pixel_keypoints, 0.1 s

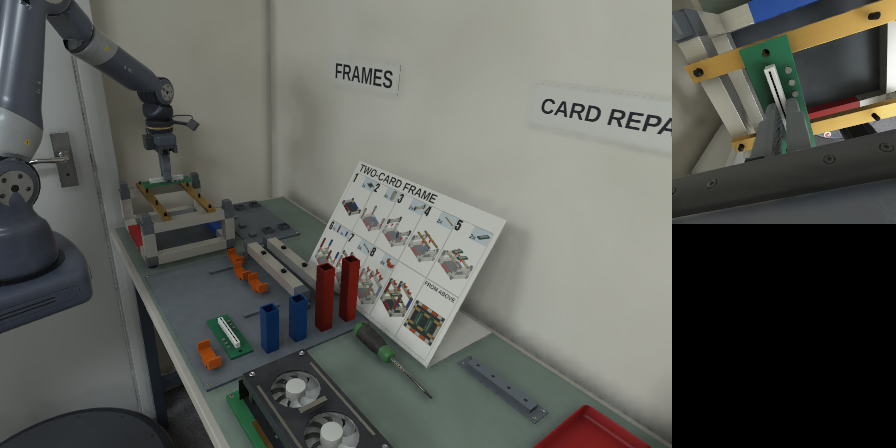R -468 -135 1176, -4 91 41, 57 36 -73, 8. Base. Camera 547, 5 -91 -41

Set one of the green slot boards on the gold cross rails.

R325364502330427499332430504
